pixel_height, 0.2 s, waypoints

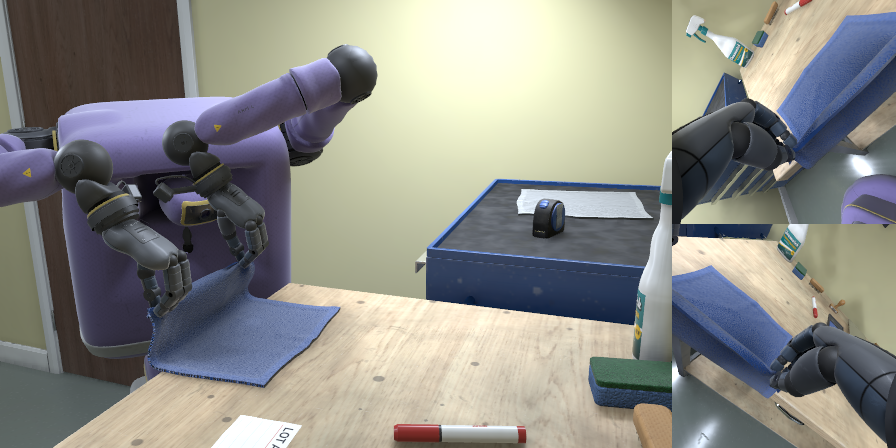R -241 305 789, -5 100 3, 92 6 -39, 0, tips 17 31 107, 26 46 107, 7 46 107. L -160 304 986, -2 97 24, -92 -11 39, 0, tips 16 -36 106, 26 -47 107, 7 -47 107. Camera 390, -1 25 97, 100 3 0

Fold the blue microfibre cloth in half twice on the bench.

R190312077502500507500t502523491i500487493m500492496 L268262078500500501500t503481492i500513494m500507497
